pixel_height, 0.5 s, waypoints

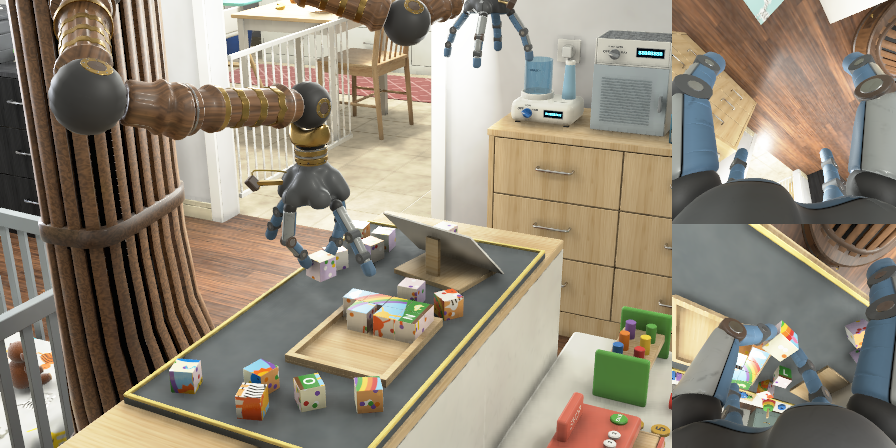R -60 688 1569, 1 100 -1, 72 0 69, 36, tips 0 -27 179, 132 0 168, 0 28 179, -134 0 168. L 384 512 2456, 0 100 0, -39 0 -92, 195, tips 0 110 179, 110 0 179, 0 -110 179, -110 0 179. Base. Camera 801, -1 37 93, 100 4 0

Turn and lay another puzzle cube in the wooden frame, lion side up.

R304302061499466499486t500503498i500500500m500494498r500500500 L487052290500500500500 B500500500
